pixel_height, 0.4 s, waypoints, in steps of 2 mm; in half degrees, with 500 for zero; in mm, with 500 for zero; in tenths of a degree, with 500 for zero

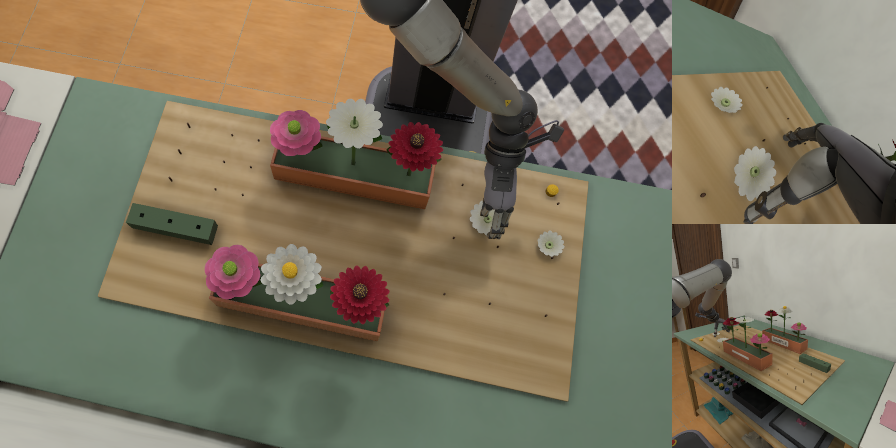R 273 1012 374, -1 100 0, -9 0 -100, 81, tips 12 -11 103, 20 89 104, 5 90 105, -9 34 56. Base. Camera 1859, -1 95 32, 100 1 0

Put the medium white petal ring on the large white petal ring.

R489215403499500500500t500502501i500497501m500496500r500500500
